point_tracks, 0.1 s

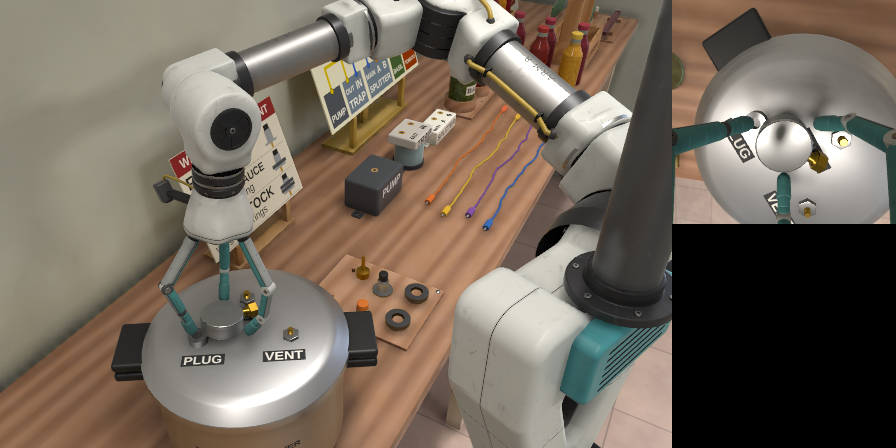R -154 124 814, -9 83 56, 82 -26 52, 71, tips 0 -42 199, 36 21 199, -37 21 199. Camera 822, 0 -79 -61
0: (219.1, 242.8, 0.747)
1: (189.0, 326.5, 0.790)
2: (250.8, 303.6, 0.837)
3: (0.000, -0.042, 0.199)
4: (0.036, 0.021, 0.199)
5: (-0.037, 0.021, 0.199)

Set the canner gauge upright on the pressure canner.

0: (219.0, 245.2, 0.749)
1: (188.7, 328.5, 0.792)
2: (250.7, 305.6, 0.839)
5: (-0.036, 0.020, 0.199)
